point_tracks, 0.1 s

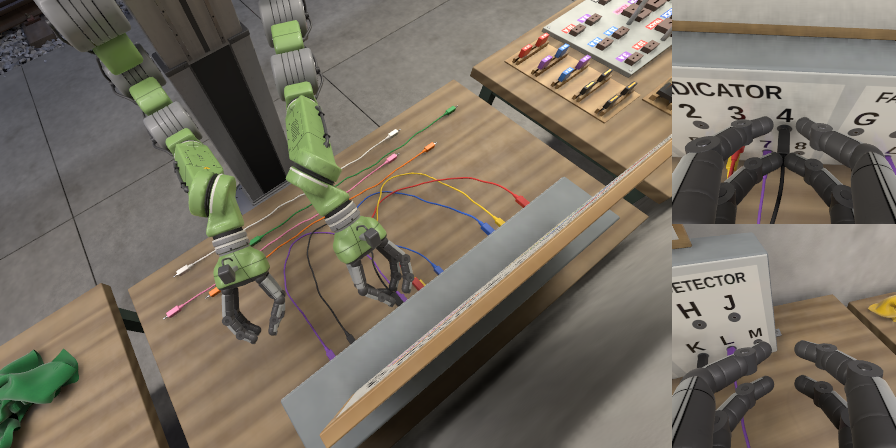R -131 187 559, 33 94 7, -94 33 -6, 20, tips 18 -18 146, 18 18 146, -18 18 147, -18 -18 147. L 103 121 564, 56 82 15, -79 58 -20, 20, tips 18 18 147, 18 -18 147, -18 -9 145, -18 8 145. Base. Camera 710, -10 -43 -90
0: (239.2, 264.9, 0.551)
1: (273.0, 323.1, 0.560)
2: (252.0, 330.9, 0.558)
3: (0.018, -0.018, 0.146)
4: (0.018, 0.018, 0.146)
5: (-0.018, 0.018, 0.147)
6: (-0.018, -0.018, 0.147)
10: (355.3, 235.9, 0.546)
11: (383.1, 296.2, 0.560)
12: (399.6, 282.7, 0.568)
13: (0.018, 0.018, 0.147)
14: (0.018, -0.018, 0.147)
15: (-0.018, -0.009, 0.145)
16: (-0.018, 0.008, 0.145)
base: (0.000, 0.000, 0.000)

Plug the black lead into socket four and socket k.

0: (239.4, 265.2, 0.551)
1: (273.3, 323.4, 0.560)
2: (252.0, 331.2, 0.558)
4: (0.018, 0.018, 0.147)
5: (-0.018, 0.017, 0.146)
10: (359.6, 241.1, 0.542)
11: (387.5, 301.7, 0.556)
12: (404.1, 288.0, 0.563)
15: (-0.018, 0.008, 0.136)
16: (-0.018, -0.009, 0.136)
